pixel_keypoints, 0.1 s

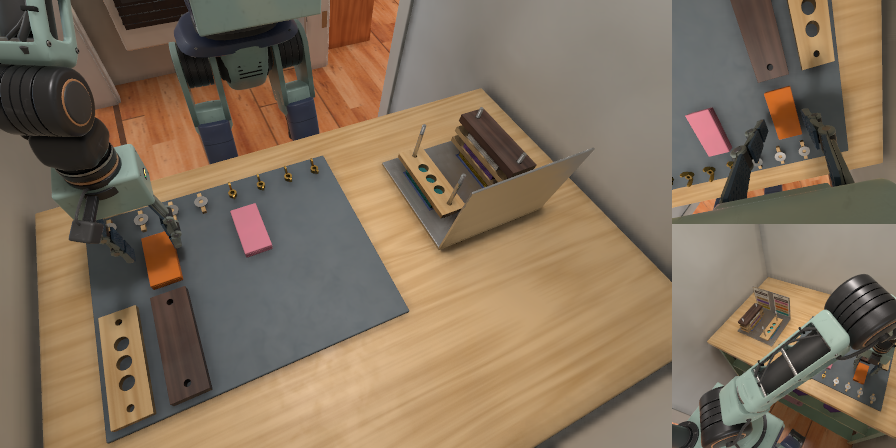R -301 31 593, -5 54 84, -91 31 -26, 61. Base. Camera 605, 5 -53 -84

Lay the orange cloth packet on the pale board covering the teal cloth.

R287472528343523523292546523 B500500500
